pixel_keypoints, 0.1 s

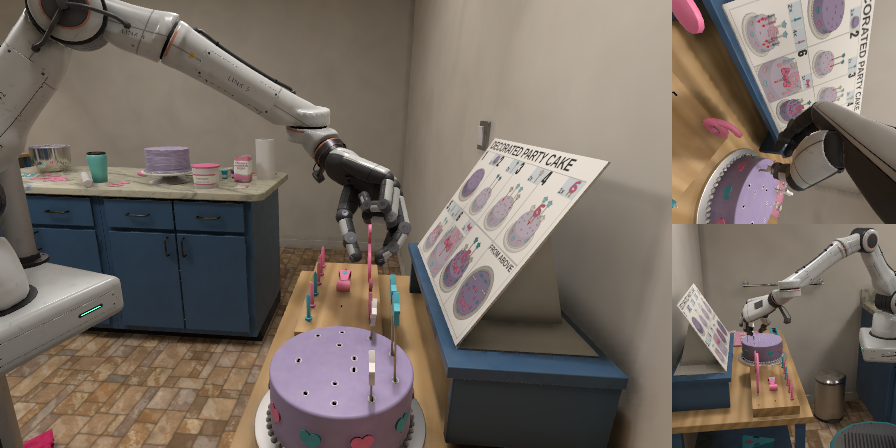R 58 50 682, -8 92 -39, 100 5 -9, 21, tips 21 45 177, 34 88 178, 9 87 178, -14 57 94, -30 55 85. Camera 1306, 2 -96 -28

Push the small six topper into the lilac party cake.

R535456558524542568543543569t500500500i500500500m500500500r500500500l500501500
